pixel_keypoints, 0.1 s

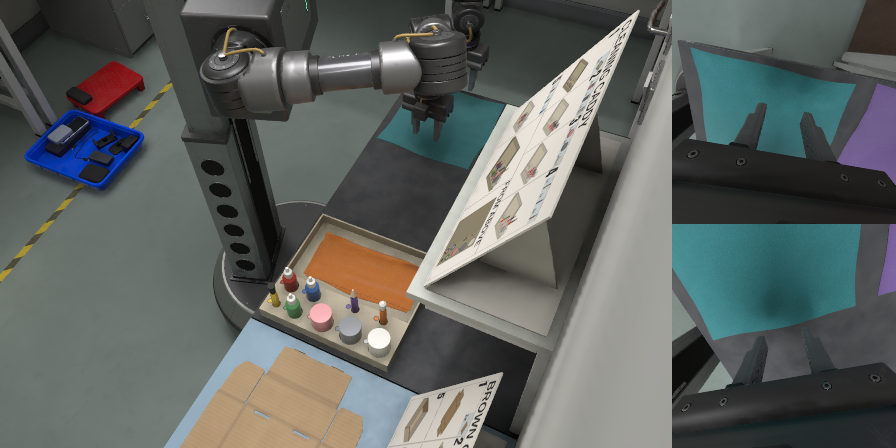R 220 -224 1622, 8 60 80, 85 37 -36, 44. L 323 -365 1718, 8 60 80, 85 37 -36, 44. Base. Camera 1253, -8 -60 -80

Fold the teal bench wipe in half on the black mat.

R590306500577355500601368500 L627231500635293500612282500 B500500525
